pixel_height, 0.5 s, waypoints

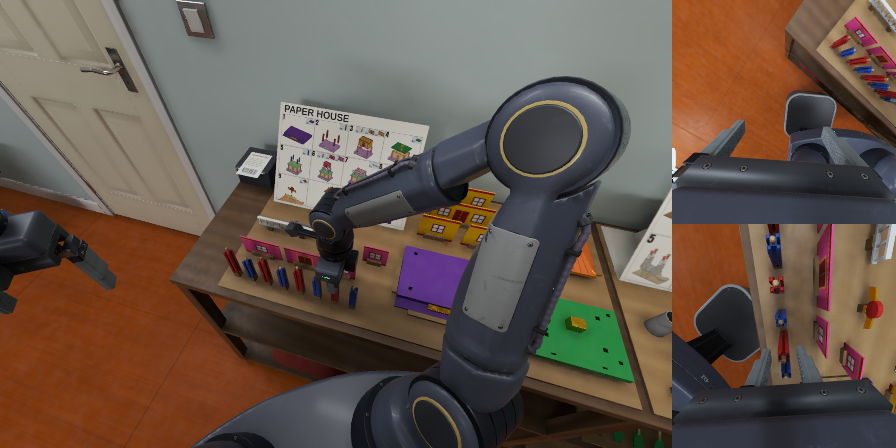R -1 604 329, 0 100 -1, 29 1 96, 36. L -367 365 182, 0 100 0, 96 0 29, 110. Base. Camera 726, 0 78 63, 100 0 0

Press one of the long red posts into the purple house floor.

R334283101500500500500 L056290362 B500500500
